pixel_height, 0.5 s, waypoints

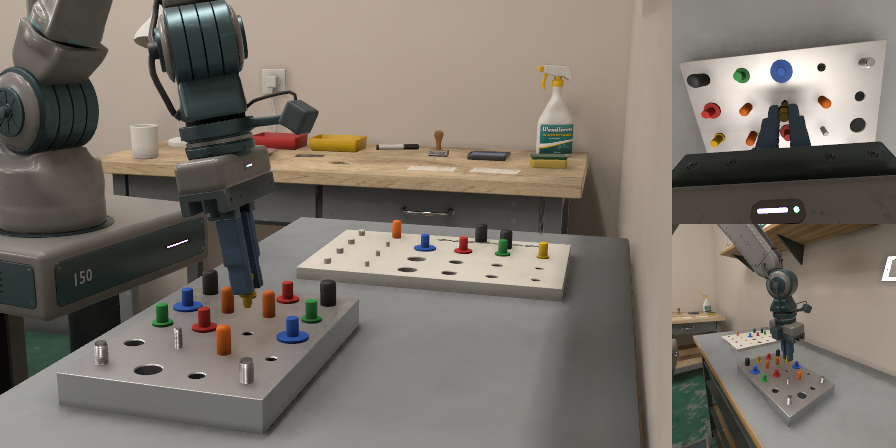R -86 230 797, 17 98 -6, -31 -1 -95, 10. Camera 315, 0 22 98, 100 0 0

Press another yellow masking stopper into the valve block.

R246309054501500500490
